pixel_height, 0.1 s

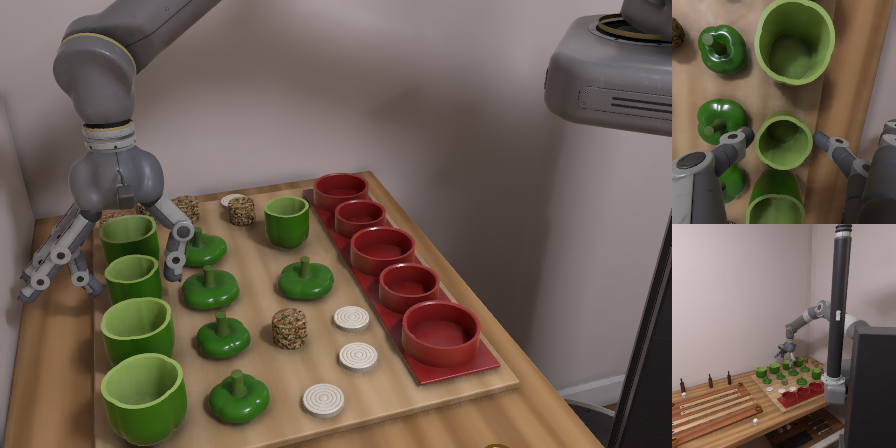R -274 501 739, 2 99 -14, -94 -3 -35, 78, tips 0 -52 176, 30 125 157, 0 49 178, -30 125 157. Base. Camera 569, 0 50 87, 100 1 0

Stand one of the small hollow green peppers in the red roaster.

R131273068500500500489t500508493i500499501m500492491r500499501 B500500500
